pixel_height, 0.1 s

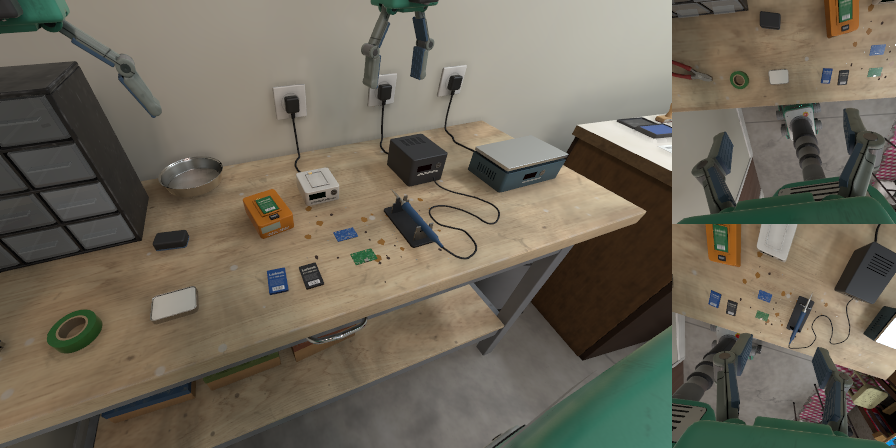R 87 129 471, 0 100 0, 88 0 48, 73. L -246 119 270, 0 100 0, 88 0 48, 116. Camera 434, 0 67 74, 100 0 0

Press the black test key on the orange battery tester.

R360090285500500500460 L075127315500500500500
